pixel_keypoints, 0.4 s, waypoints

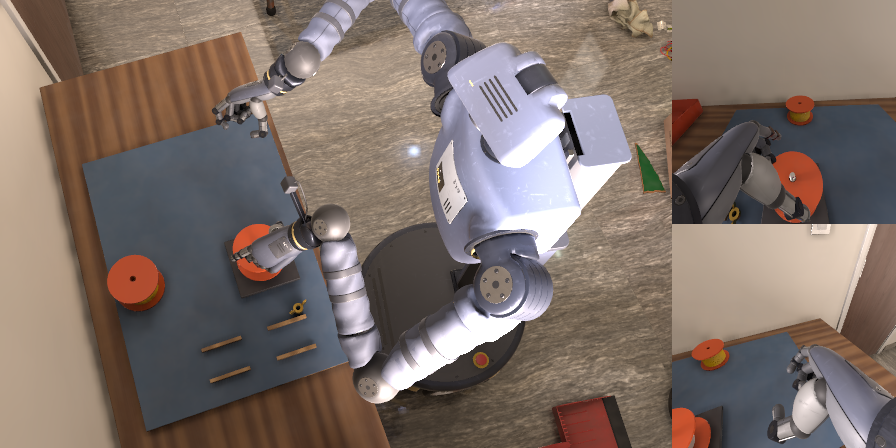R -210 -194 1527, -20 83 52, -95 -30 11, 32, tips 16 15 108, 16 79 109, 6 44 74, -10 41 66, -22 39 59. L -165 37 1473, -34 -5 94, 78 -58 25, 72, tips 16 12 123, 15 -106 124, 6 -45 79, -10 -40 71, -22 -38 64. Base. Camera 2355, 1 -36 -93

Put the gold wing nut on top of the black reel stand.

R410288500415371500391359500t500500500i499501500m500500500r500500500l500500500 L436535495436516494410541499t499481501i499514501m500502496r500500495l501499495 B500500500
